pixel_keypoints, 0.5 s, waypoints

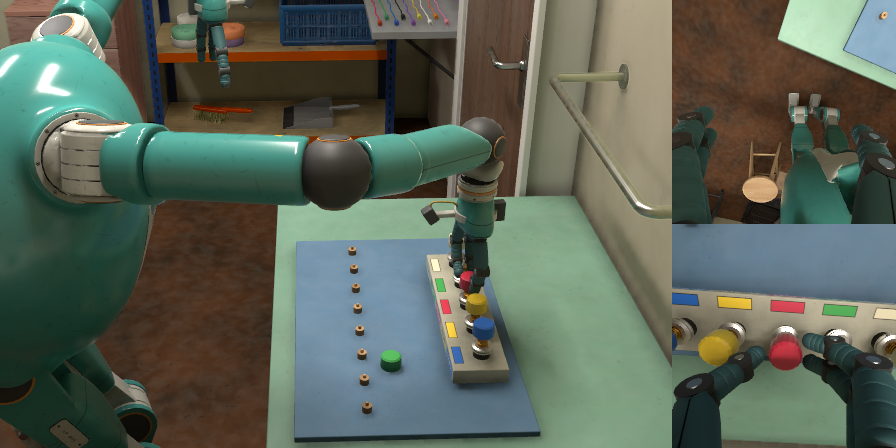R 214 84 1460, 0 88 48, -15 -47 87, 35, tips 0 -27 145, 12 25 146, -12 26 146. L -222 -291 1690, 0 87 49, 33 46 -82, 126, tips 0 75 145, 12 -74 147, -12 -74 147. Base. Camera 880, 0 -87 -49

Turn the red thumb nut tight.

R638477500649580512617572489t500501500i500500500m500500500 L375168500
